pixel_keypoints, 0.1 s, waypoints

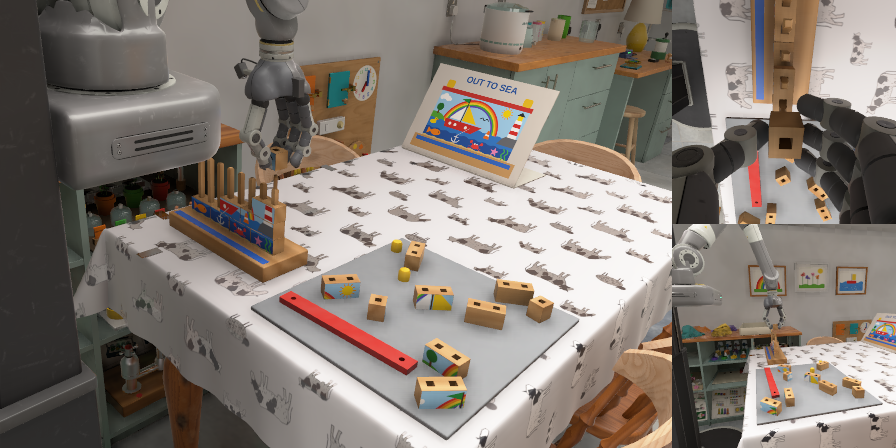R -112 -130 1125, -5 89 45, 69 -30 66, 27, tips 0 -25 176, 30 20 178, 0 25 178, -30 23 178. Base. Camera 612, 8 -90 -43

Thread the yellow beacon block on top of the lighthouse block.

R440331514432426518444420509t500503499i500500500m500497499r500500500 B500500500
